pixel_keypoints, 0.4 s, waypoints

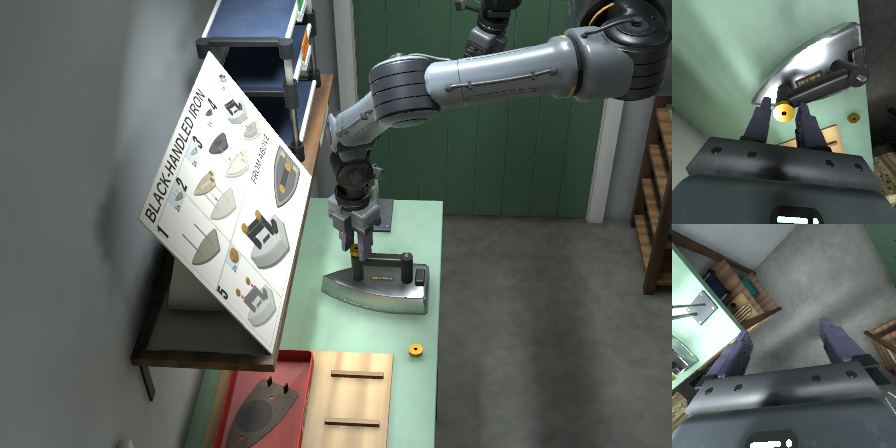R 316 -349 2122, -21 71 67, 55 -47 69, 94. L 41 48 1836, 6 75 66, 74 41 -54, 36. Base. Camera 2178, -6 -75 -66

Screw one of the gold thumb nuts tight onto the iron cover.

R651207500 L517466500533536506506533495 B500500500
